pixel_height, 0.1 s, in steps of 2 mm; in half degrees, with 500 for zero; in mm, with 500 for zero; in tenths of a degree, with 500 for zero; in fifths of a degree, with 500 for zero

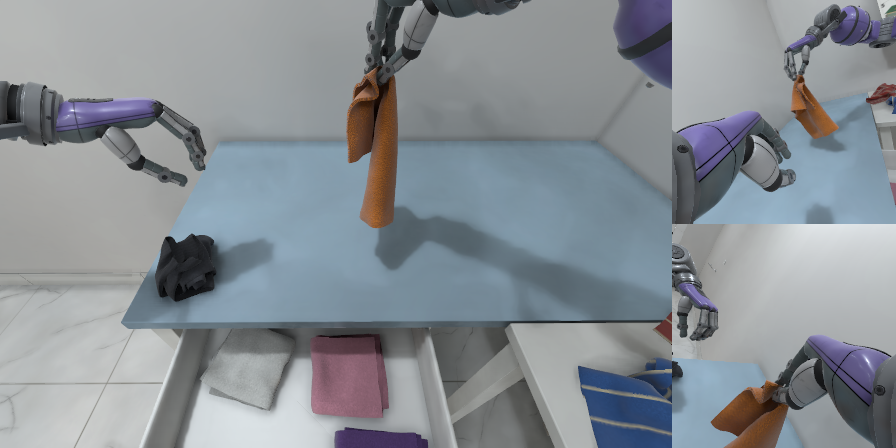R 55 123 404, -29 91 30, -65 -42 64, 1, tips 17 35 125, 21 52 126, 4 51 126, -13 47 121. L -211 235 337, 46 89 5, -69 40 -61, 17, tips 15 -31 124, 21 -62 125, 4 -63 125, -12 -64 122. Base. Head 0 46. Camera 1279, 0 72 70, 100 0 0

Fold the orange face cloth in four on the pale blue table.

R378064578500500500499t502536482i498478490m501490494r500500500 L195167522494489490499t500500500i500498500m500500501r500500500 E500501
